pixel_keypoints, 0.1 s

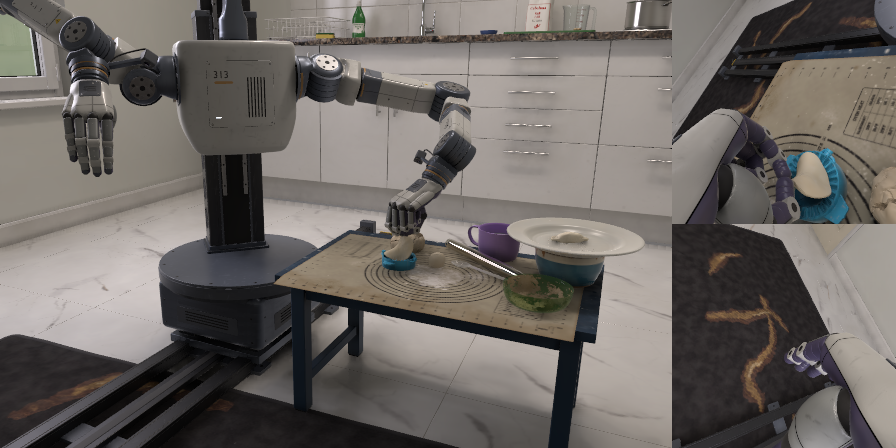R -392 -106 964, 0 96 27, 31 26 -91, 96, tips 15 -12 123, 21 106 124, 4 106 125, -13 107 122, -28 104 102. L 150 32 1254, -5 97 24, 89 -6 45, 0, tips 18 -39 106, 20 -49 107, 6 -44 67, -10 -42 59, -21 -41 54. Camera 437, 0 -96 -27

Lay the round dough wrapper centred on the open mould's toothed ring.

R263298500273398500269414500 L576458512575536512567537512t501497499i500502499m500500500r500500500l501501500
